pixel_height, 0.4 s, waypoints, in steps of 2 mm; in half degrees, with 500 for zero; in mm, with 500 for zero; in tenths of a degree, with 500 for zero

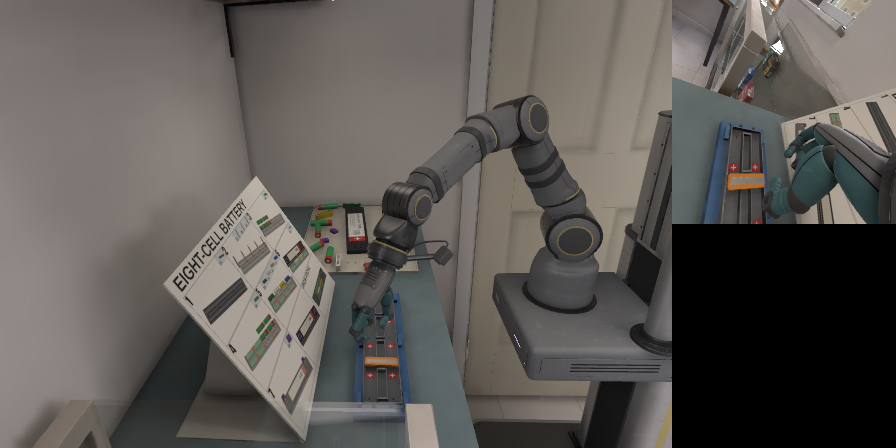R 33 445 558, 0 100 1, -71 1 -71, 18, tips 13 18 91, 14 60 91, 5 36 62. Base. Camera 1389, -2 41 91, 100 6 0

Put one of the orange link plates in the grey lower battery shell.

R370335470499459500496t500502500i500498499m500500500 B500500500
